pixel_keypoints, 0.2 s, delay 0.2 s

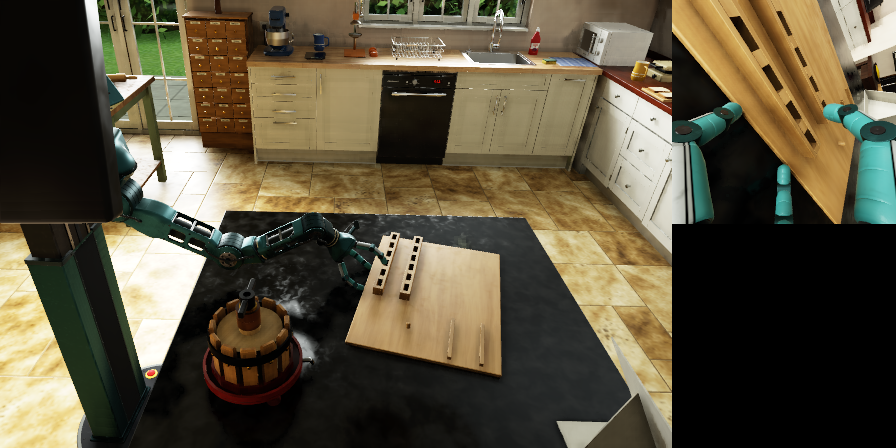R 105 145 1506, 75 65 13, 4 15 -99, 105, tips 0 -63 152, 52 30 152, -53 30 153. Base. Camera 952, 2 -85 -53

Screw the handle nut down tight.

R518542499550568488552579492t500505501i500500500m501500500 B500500500
